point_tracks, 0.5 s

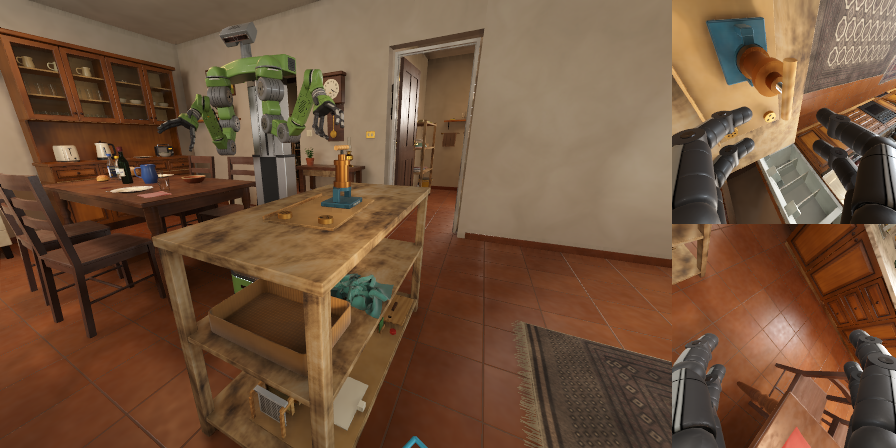R -787 -420 1287, -32 87 -37, -78 -47 -41, 126, tips 18 -74 147, 18 74 147, -18 74 147, -18 -74 147. L -19 -376 1041, 30 92 -25, 76 -39 -52, 63, tips 19 40 146, 18 -40 146, -18 -40 147, -18 40 146. Base. Camera 1083, -2 -95 -30
0: (188.2, 120.2, 1.331)
1: (190.2, 146.6, 1.317)
2: (159.5, 128.7, 1.256)
3: (0.018, -0.074, 0.147)
4: (0.018, 0.074, 0.147)
5: (-0.018, 0.074, 0.147)
6: (-0.018, -0.074, 0.147)
10: (321.5, 104.3, 1.071)
11: (338.3, 122.4, 1.019)
12: (322.7, 134.5, 1.063)
13: (0.019, 0.040, 0.146)
14: (0.018, -0.040, 0.146)
15: (-0.018, -0.040, 0.147)
16: (-0.018, 0.040, 0.146)
base: (0.000, 0.000, 0.000)

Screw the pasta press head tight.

0: (188.2, 120.2, 1.331)
1: (190.2, 146.5, 1.317)
2: (159.5, 128.7, 1.256)
10: (317.5, 105.7, 1.091)
11: (335.0, 118.6, 1.024)
12: (320.6, 133.1, 1.064)
13: (0.019, 0.039, 0.146)
16: (-0.018, 0.040, 0.147)
